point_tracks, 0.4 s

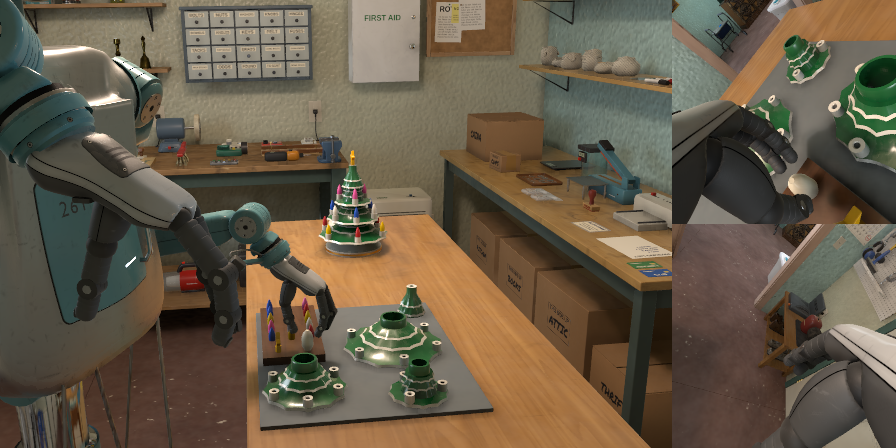R -135 66 527, 2 96 27, 96 6 -28, 96, tips 15 -12 123, 21 106 124, 4 106 125. L -56 194 1327, 1 96 27, -98 -4 18, 32, tips 15 -23 124, 24 -71 126, 7 -70 125. Base. Camera 619, -2 -96 -28
0: (138.7, 152.6, 0.494)
1: (86.3, 305.0, 0.543)
2: (225.3, 320.4, 0.511)
3: (0.015, -0.012, 0.123)
4: (0.021, 0.106, 0.124)
5: (0.004, 0.106, 0.125)
10: (303.7, 265.8, 1.295)
11: (291.7, 325.6, 1.332)
12: (319.1, 327.4, 1.323)
13: (0.015, -0.023, 0.124)
14: (0.024, -0.071, 0.126)
15: (0.007, -0.070, 0.125)
base: (0.000, 0.000, 0.000)

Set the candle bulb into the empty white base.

0: (138.9, 152.5, 0.494)
1: (86.4, 304.9, 0.543)
2: (225.3, 320.3, 0.511)
10: (304.0, 276.8, 1.301)
11: (294.7, 336.2, 1.337)
12: (316.7, 337.7, 1.330)
13: (0.015, -0.028, 0.124)
14: (0.024, -0.066, 0.126)
15: (0.007, -0.065, 0.125)
